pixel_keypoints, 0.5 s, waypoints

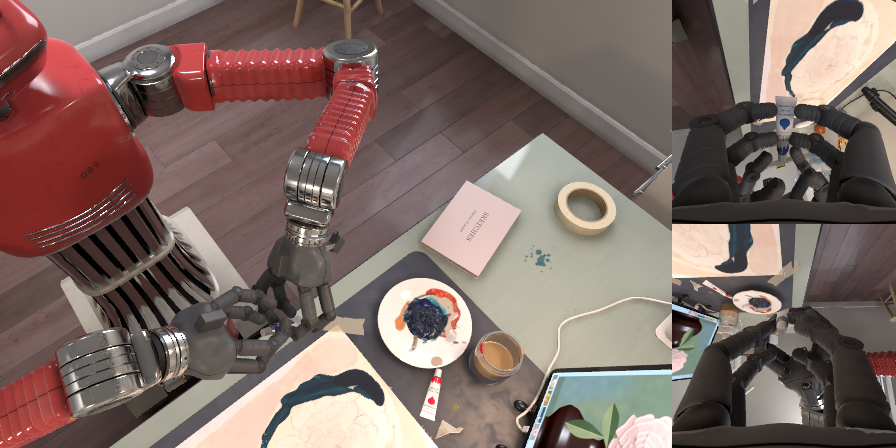R -93 138 689, 64 -6 77, -59 -68 44, 23, tips 19 -19 146, 18 19 146, -18 17 147, -18 -18 146. L -71 155 738, -19 91 37, 75 38 -54, 16, tips 18 17 130, 18 -14 130, -18 -13 130, -18 13 130. Camera 1603, -1 -51 -86

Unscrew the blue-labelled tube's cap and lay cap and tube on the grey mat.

R364699496433683518438647477t500501500i500499500m500500500r500499500 L465546500456657505447646494t500493496i499512493m499508496r499491495
